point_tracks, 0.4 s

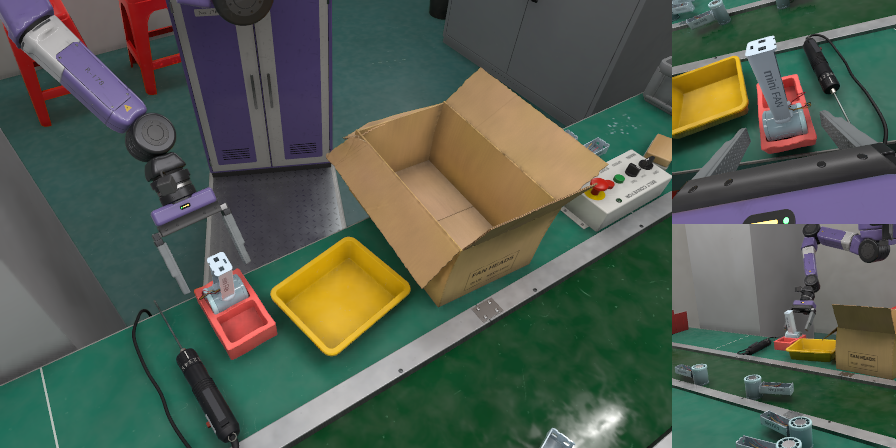R -220 87 888, 40 91 15, -83 42 -37, 108. Camera 802, 0 -66 -75
0: (185.1, 210.8, 0.870)
1: (245.7, 254.9, 0.912)
2: (181.0, 287.2, 0.865)

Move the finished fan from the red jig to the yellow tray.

0: (185.9, 211.7, 0.870)
1: (244.9, 256.6, 0.910)
2: (183.2, 287.3, 0.865)
